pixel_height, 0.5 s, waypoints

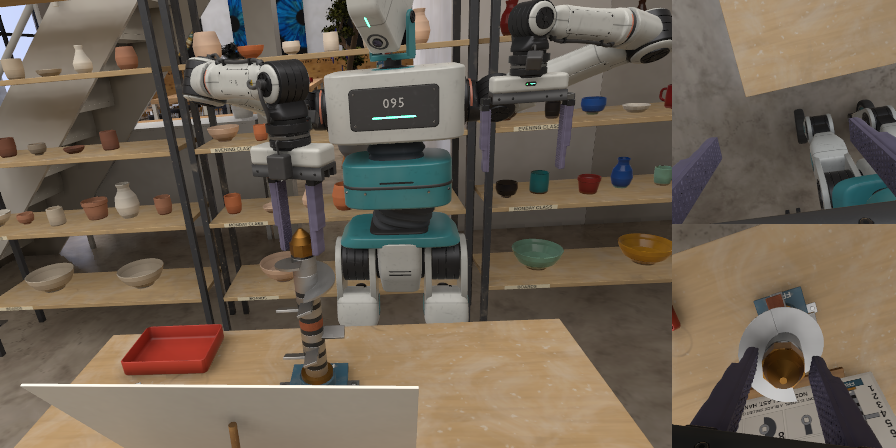R -81 290 687, 0 100 0, 88 0 -48, 52. L 348 229 865, 0 100 0, -99 0 14, 128. Base. Camera 587, -3 35 94, 100 8 0

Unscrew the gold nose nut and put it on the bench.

R301242298500563500482 L521162358 B500500500
